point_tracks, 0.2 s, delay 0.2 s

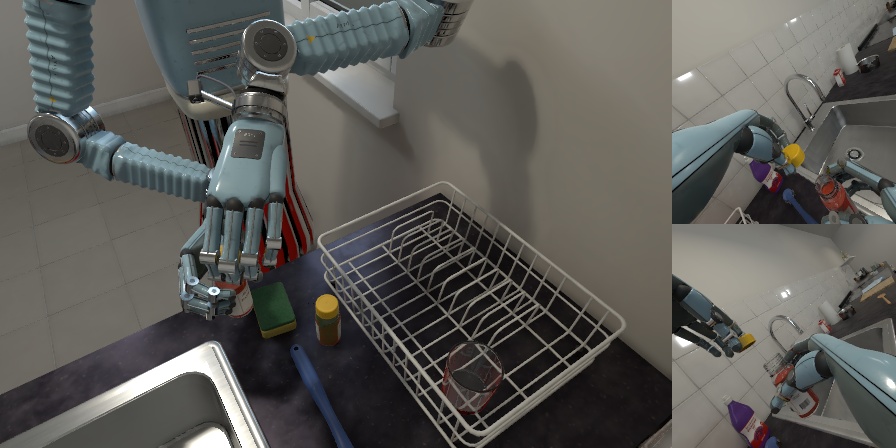R -142 90 627, 81 49 -32, -55 47 -69, 39, tips 15 56 128, 25 111 128, 7 111 127, -11 112 123, -28 109 106. L -124 35 537, -7 77 64, 5 -64 77, 28, tips 17 -71 127, 24 -119 127, 7 -111 127, -11 -110 123, -28 -113 106. Camera 706, -2 -71 -70
0: (177.7, 243.7, 0.666)
1: (250.1, 274.2, 0.647)
2: (221.1, 297.6, 0.607)
3: (0.015, 0.056, 0.128)
4: (0.025, 0.111, 0.128)
5: (0.007, 0.111, 0.127)
6: (-0.011, 0.112, 0.123)
7: (-0.028, 0.109, 0.106)
10: (225.3, 169.3, 0.460)
11: (238.7, 238.9, 0.556)
12: (230.0, 265.7, 0.519)
13: (0.017, -0.071, 0.127)
14: (0.024, -0.119, 0.127)
15: (0.007, -0.111, 0.127)
16: (-0.011, -0.110, 0.123)
17: (-0.028, -0.113, 0.106)

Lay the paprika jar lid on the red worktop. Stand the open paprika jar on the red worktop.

0: (148.5, 240.9, 0.713)
1: (216.3, 265.0, 0.697)
2: (197.7, 281.4, 0.666)
3: (0.015, 0.065, 0.127)
4: (0.024, 0.102, 0.126)
5: (0.007, 0.106, 0.126)
6: (-0.011, 0.109, 0.123)
10: (237.8, 227.6, 0.524)
11: (246.6, 284.7, 0.614)
12: (240.8, 302.8, 0.589)
13: (0.018, -0.080, 0.125)
14: (0.024, -0.111, 0.127)
15: (0.007, -0.107, 0.126)
